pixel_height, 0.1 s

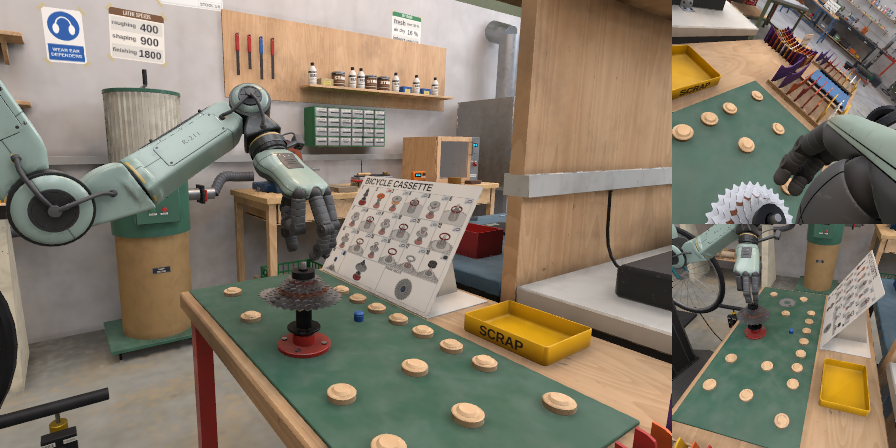R -50 163 706, 2 100 1, 68 -1 -73, 52, tips 19 20 148, 30 91 150, 8 92 150, -13 49 80. Base. Camera 340, 0 18 98, 100 0 0

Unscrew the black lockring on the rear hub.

R301252166499504502501t500500500i500500500m500500500r500500500
